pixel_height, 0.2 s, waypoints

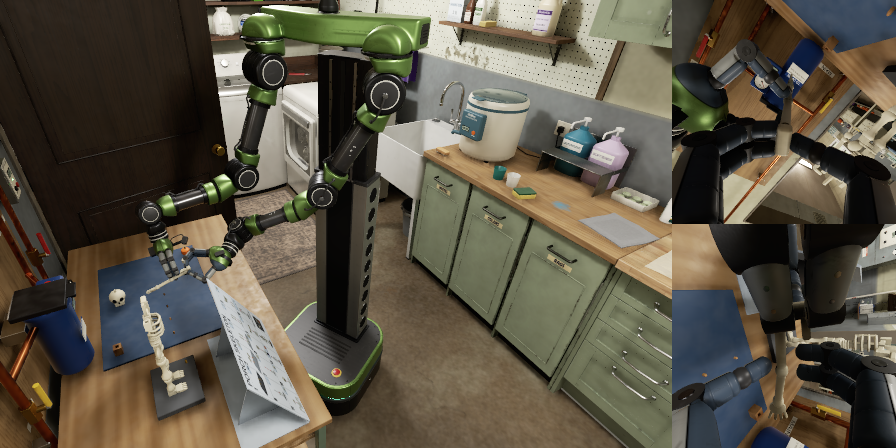R -516 868 962, 47 54 -70, 18 -84 -52, 23, tips 0 -21 130, 12 19 130, -12 19 130. L -483 847 977, -84 5 -53, 48 51 -72, 8, tips 0 12 128, 12 -13 130, -12 -13 130. Base. Camera 1069, 1 55 83, 100 -2 0

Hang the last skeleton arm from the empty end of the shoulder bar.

R173275206500500500499t500500500i500500500m500500500 L184269222501500500492t500489492i500511494m500511493 B500500500
